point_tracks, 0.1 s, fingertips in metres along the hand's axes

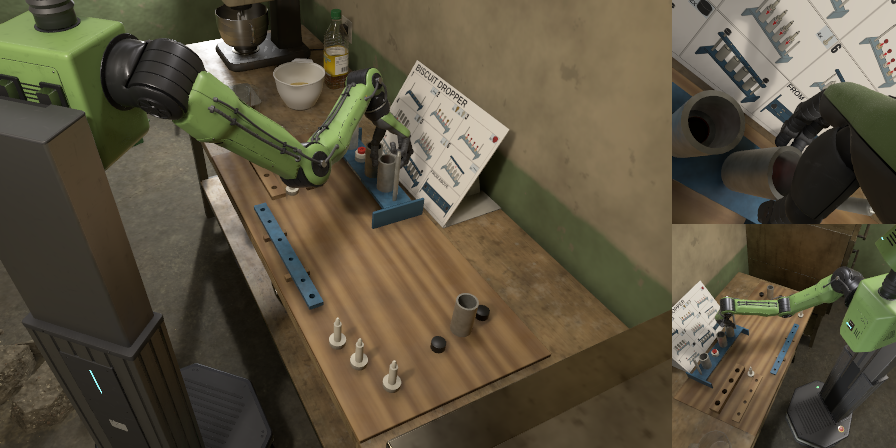R 133 -160 1408, -13 92 37, 92 -3 39, 53, tips 14 13 124, 24 81 125, 7 81 125, -10 41 65. Base. Camera 969, 0 -75 -66
0: (394.1, 114.8, 1.364)
1: (373.8, 160.9, 1.394)
2: (398.7, 161.2, 1.423)
3 thumb: (0.014, 0.013, 0.124)
4 index: (0.024, 0.081, 0.125)
5 middle: (0.007, 0.081, 0.125)
6 ring: (-0.010, 0.041, 0.065)
base: (0.000, 0.000, 0.000)

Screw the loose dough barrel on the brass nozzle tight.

0: (381.8, 113.9, 1.378)
1: (378.0, 163.2, 1.389)
2: (393.6, 158.7, 1.430)
3 thumb: (0.015, 0.019, 0.124)
4 index: (0.024, 0.076, 0.125)
5 middle: (0.007, 0.077, 0.125)
6 ring: (-0.010, 0.041, 0.066)
